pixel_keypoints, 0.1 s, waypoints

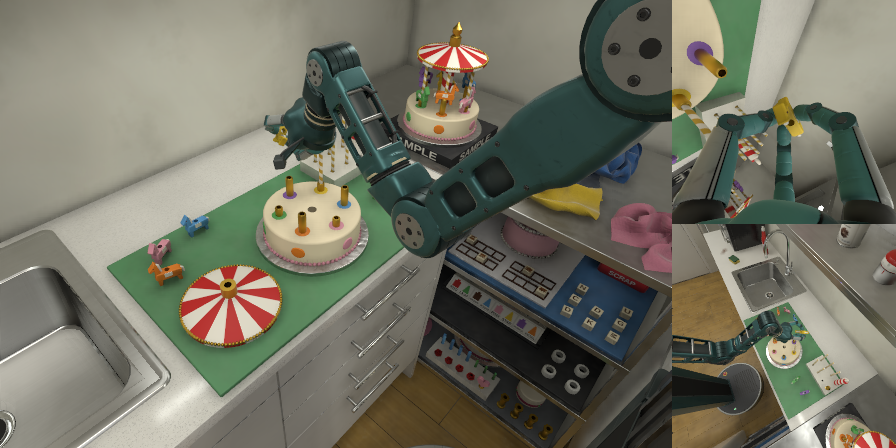R -97 -179 866, -48 -7 87, -25 -94 -21, 16, tips 0 -13 151, 19 11 152, -13 7 152. Base. Camera 654, 2 -75 -66

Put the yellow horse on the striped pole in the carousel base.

R488335475459359474464346488t501502499i493493496m505502499 B500500500
